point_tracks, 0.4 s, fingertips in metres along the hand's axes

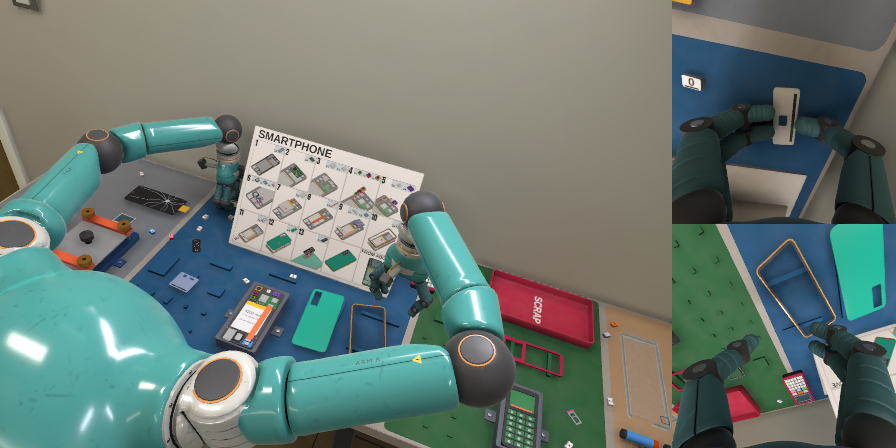R 123 153 1000, -10 74 66, -79 -47 40, 56, tips 0 -37 145, 12 36 147, -12 36 147. L -295 -57 1385, -11 76 64, 23 -61 76, 19, tips 0 19 129, 12 -17 130, -12 -17 130. Base. Camera 881, 9 -76 -65
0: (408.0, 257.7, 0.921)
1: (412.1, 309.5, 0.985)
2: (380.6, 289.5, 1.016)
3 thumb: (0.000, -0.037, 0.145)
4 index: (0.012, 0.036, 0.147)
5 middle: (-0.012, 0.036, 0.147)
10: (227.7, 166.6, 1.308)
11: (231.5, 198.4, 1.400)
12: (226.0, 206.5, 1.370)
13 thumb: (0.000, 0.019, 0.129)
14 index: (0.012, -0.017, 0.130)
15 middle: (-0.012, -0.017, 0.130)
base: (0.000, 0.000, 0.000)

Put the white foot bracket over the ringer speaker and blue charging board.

0: (408.0, 257.7, 0.921)
1: (412.2, 309.6, 0.985)
2: (380.5, 289.5, 1.016)
3 thumb: (0.000, -0.038, 0.145)
10: (227.4, 161.7, 1.298)
11: (230.2, 195.5, 1.385)
12: (226.8, 200.5, 1.366)
13 thumb: (0.000, 0.017, 0.128)
14 index: (0.012, -0.014, 0.129)
15 middle: (-0.012, -0.015, 0.129)
